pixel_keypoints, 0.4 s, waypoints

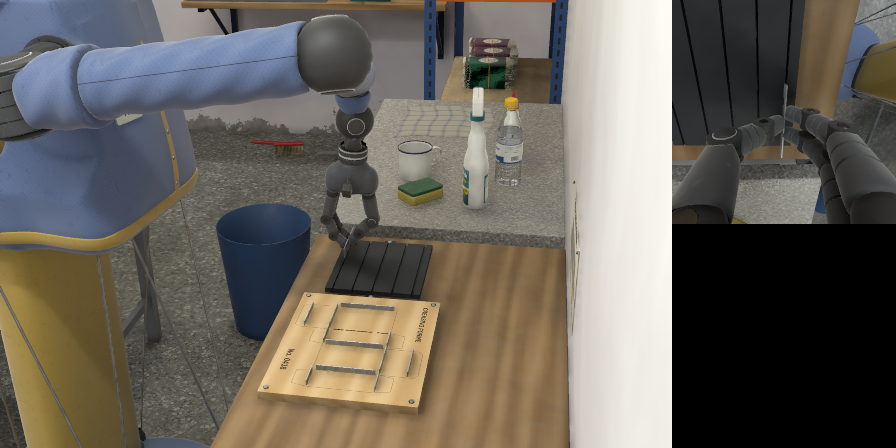R 27 25 1963, -4 89 46, -98 -13 17, 0, tips 0 -10 175, 15 9 177, -15 8 177. Base. Camera 936, -4 -90 -44

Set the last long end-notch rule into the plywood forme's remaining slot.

R520431495522508495512506495t500524487i500481491m500481491 B500500500
